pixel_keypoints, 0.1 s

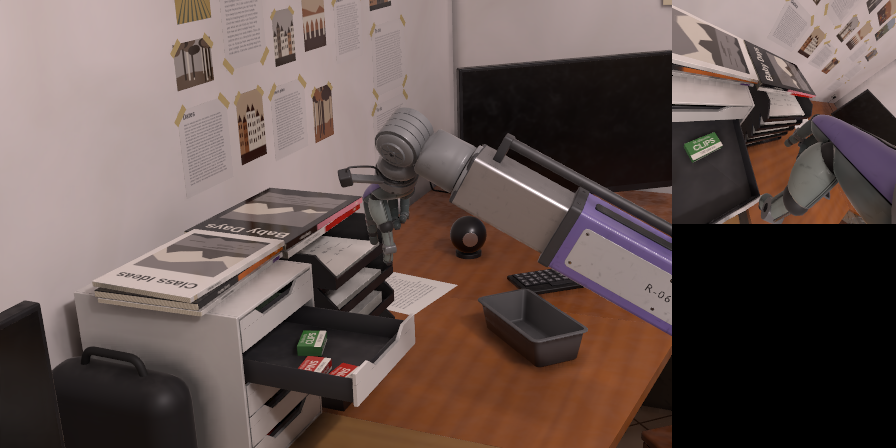R 71 36 1465, 6 95 32, -21 -30 93, 46, tips 15 3 122, 15 92 122, 7 36 86, -9 31 78, -18 32 70. Camera 846, -6 -95 -31

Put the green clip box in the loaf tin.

R512460493518580490514556495t499499501i500500500m500500500r500500500l501500500
